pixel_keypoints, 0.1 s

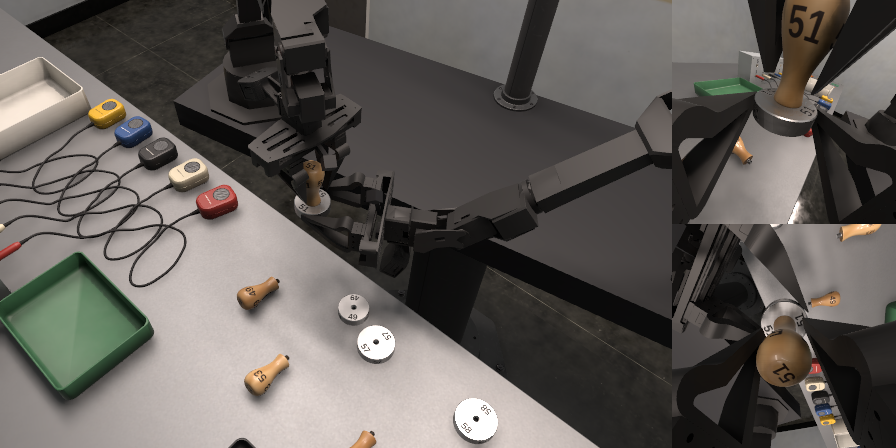R -32 -50 749, 2 66 75, -74 51 -44, 37. L -30 -25 780, -98 -15 15, 21 -75 63, 51. Camera 756, -1 -65 -76

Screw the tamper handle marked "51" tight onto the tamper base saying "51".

R470336501484424507467464495 L562491500482450496472496504
